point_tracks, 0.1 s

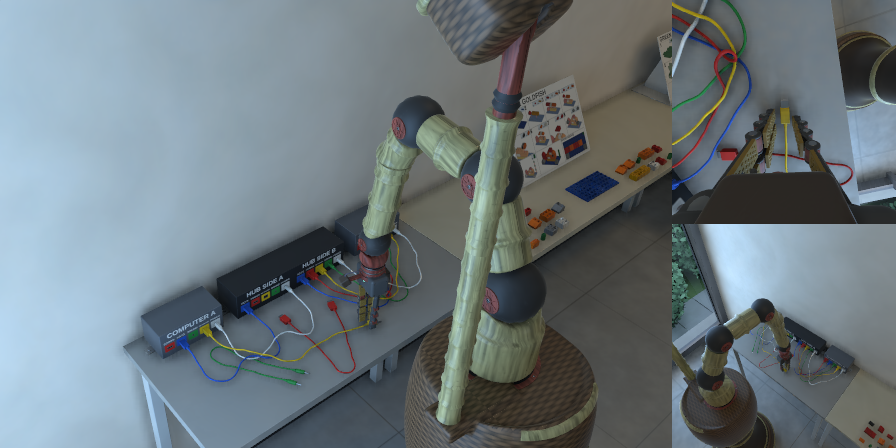R 92 260 1963, -2 79 61, 43 56 -71, 27. Base. Camera 1423, 3 -79 -61
0: (370.5, 285.0, 1.890)
1: (364.3, 311.5, 1.980)
2: (372.2, 322.6, 1.946)
base: (0.000, 0.000, 0.000)

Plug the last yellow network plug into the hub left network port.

0: (370.5, 286.3, 1.892)
1: (364.2, 312.7, 1.982)
2: (372.1, 323.8, 1.949)
